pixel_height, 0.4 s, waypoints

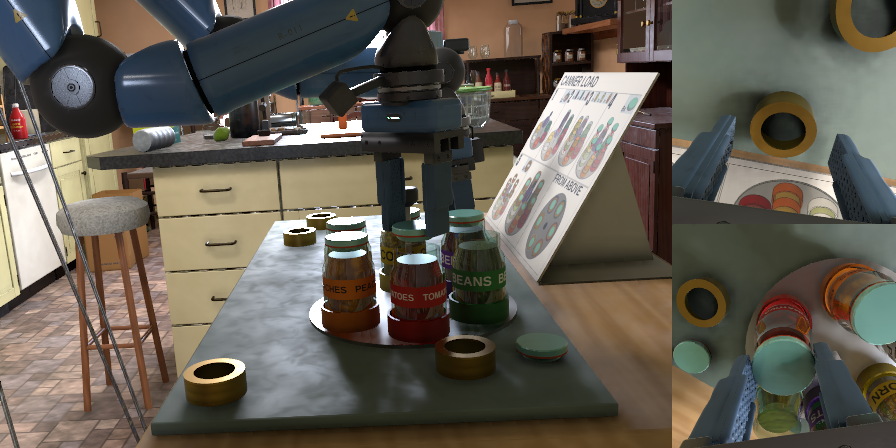R 72 153 722, 0 100 0, -71 0 71, 47. L 184 229 1112, 12 99 0, 0 0 100, 75. Base. Camera 290, -1 20 98, 100 7 0

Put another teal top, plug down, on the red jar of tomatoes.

R415236119500500500495 L464231030500500500500 B500500500
